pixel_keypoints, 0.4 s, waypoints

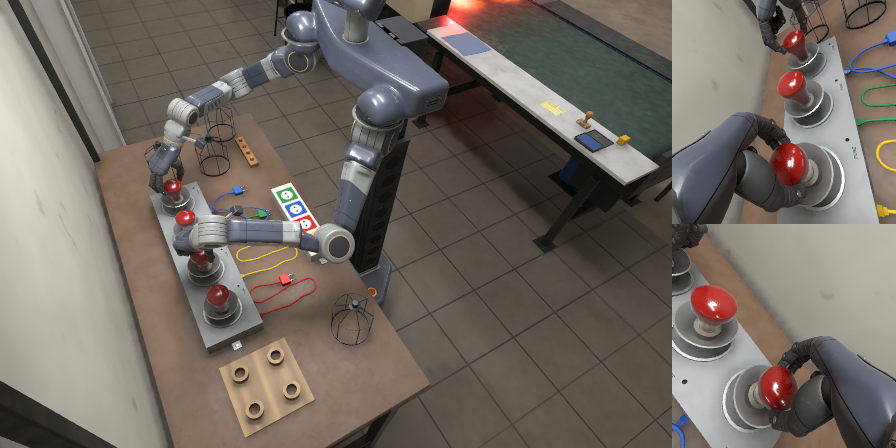R -520 -124 1310, -6 62 78, -64 58 -50, 50, tips 9 16 124, 24 81 125, 7 81 125, -10 40 64, -21 39 58. L -380 82 1158, -6 62 78, 81 48 -33, 52, tips 18 -13 125, 24 -80 125, 6 -80 125, -10 -41 64, -21 -39 58. Base. Camera 1117, 6 -62 -78

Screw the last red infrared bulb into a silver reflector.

R326398500343440488329440512t513516498i498490499m499488498r500500495l501500497 L356502500365553496365531503t494483497i499510499m500511498r500500496l501500496 B500500500
